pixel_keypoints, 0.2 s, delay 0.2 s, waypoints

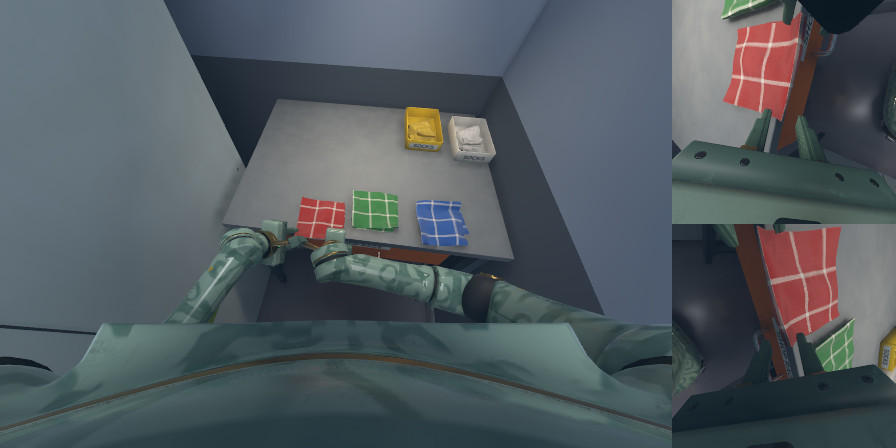R -3 55 663, 2 -12 99, 11 -99 -12, 35. L -128 40 670, 35 -7 94, -10 99 11, 35. Base. Head 0 60. Camera 1434, 0 -50 -87

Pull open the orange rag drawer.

R496535431495546439498512451 L426521432452538439454504450 B500500500 E499500
